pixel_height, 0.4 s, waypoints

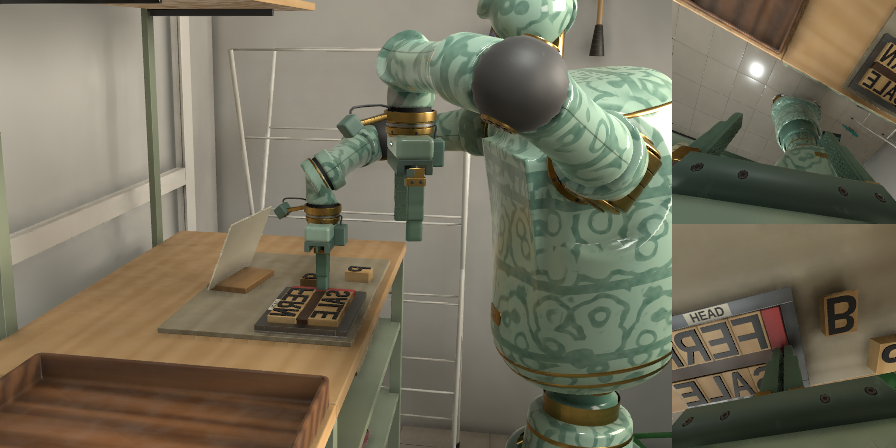R -23 449 1458, 0 100 1, 19 -1 98, 4. L 99 241 1067, 0 100 0, -5 0 100, 110. Camera 494, 0 22 97, 100 0 0

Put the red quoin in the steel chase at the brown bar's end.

R325244114500500500538 L407220254
